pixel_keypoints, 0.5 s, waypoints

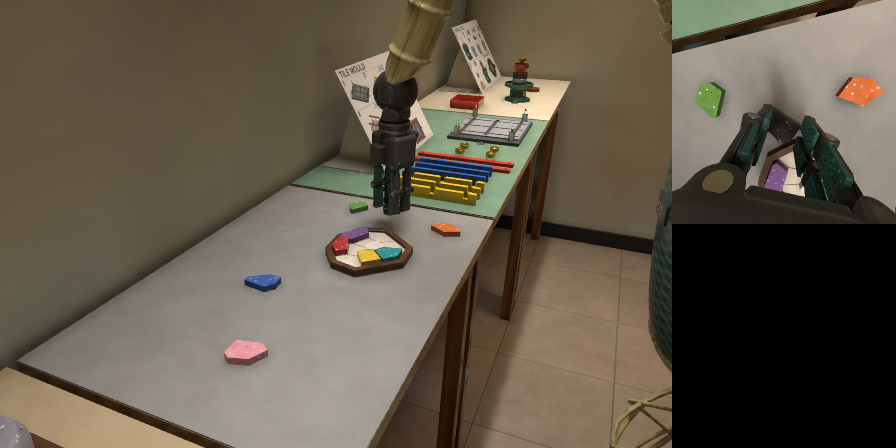R 117 -49 1201, 1 91 42, 58 34 -74, 38. Camera 517, -1 -91 -42

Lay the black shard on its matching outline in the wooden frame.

R548376461534461448559462477
